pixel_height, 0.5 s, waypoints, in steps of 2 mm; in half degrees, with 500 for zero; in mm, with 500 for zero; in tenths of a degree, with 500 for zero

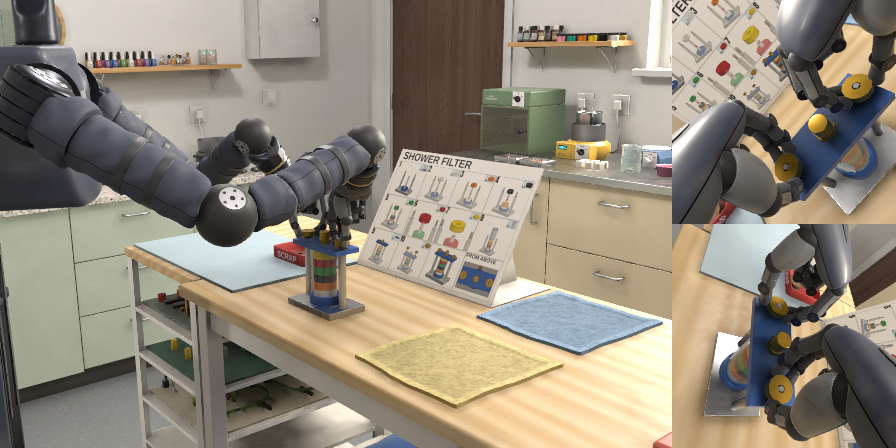R 6 369 1430, 0 100 0, -26 0 97, 22, tips 16 29 123, 24 66 125, 6 66 125, -10 41 63, -21 40 57. L -62 369 1517, 0 100 -1, -94 0 -34, 22, tips 14 -28 124, 23 -65 124, 6 -66 124, -10 -41 64, -21 -39 58. Base. Camera 1370, 0 23 97, 100 2 0

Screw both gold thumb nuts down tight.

R341239500500625499484t500517495i499492498m499491497r500500496l500500497 L307229500502625500483t501481495i499508498m500509497r500500496l500500496 B500500500
